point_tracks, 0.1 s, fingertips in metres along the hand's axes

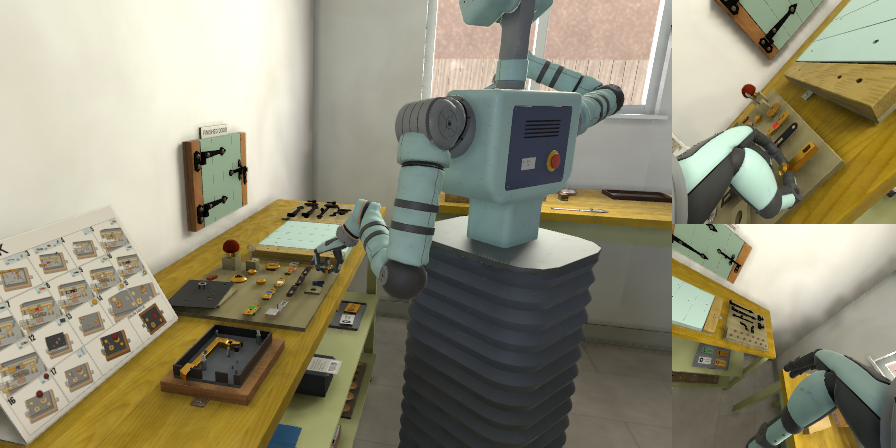R 495 -362 1588, -2 97 26, -60 -22 77, 81, tips 13 -10 103, 18 89 104, 3 90 105. L -27 134 1267, -6 96 28, 98 11 -16, 3, tips 15 -27 90, 15 -49 92, 6 -36 54. Base. Camera 478, 2 -96 -27
0: (485.3, 78.9, 1.557)
1: (494.4, 116.7, 1.550)
2: (469.4, 115.3, 1.627)
3 thumb: (0.013, -0.010, 0.103)
4 index: (0.018, 0.089, 0.104)
5 middle: (0.003, 0.090, 0.105)
10: (327.4, 230.2, 1.234)
11: (329.1, 273.3, 1.265)
12: (320.8, 272.2, 1.269)
13 thumb: (0.015, -0.027, 0.090)
14 index: (0.015, -0.049, 0.092)
15 middle: (0.006, -0.036, 0.054)
base: (0.000, 0.000, 0.000)

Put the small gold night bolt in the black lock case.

0: (485.4, 78.8, 1.557)
1: (494.5, 116.7, 1.550)
2: (469.4, 115.3, 1.627)
10: (324.4, 224.0, 1.210)
11: (325.6, 268.0, 1.241)
12: (318.2, 267.0, 1.244)
13 thumb: (0.016, -0.035, 0.087)
14 index: (0.016, -0.042, 0.088)
15 middle: (0.006, -0.037, 0.053)
